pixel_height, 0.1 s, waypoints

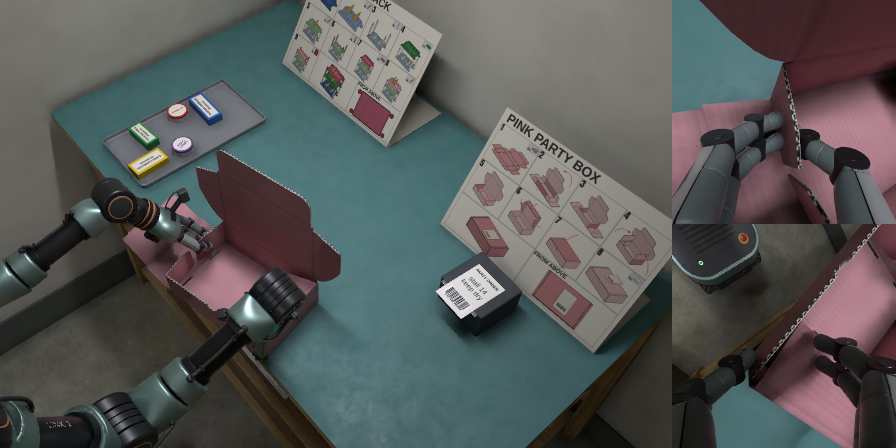R -154 1164 659, -26 93 26, -13 -29 95, 55, tips 0 -36 146, 12 35 146, -12 37 147. L -276 1189 882, 61 78 15, 49 -22 -85, 0, tips 0 8 145, 12 -8 146, -12 -6 146. Base. Camera 1231, 0 79 62, 100 0 0

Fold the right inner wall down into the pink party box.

R256330067495496499515t500490500i500510500m500508499 L205244037499501501500t500478487i500515494m500517492 B500500500
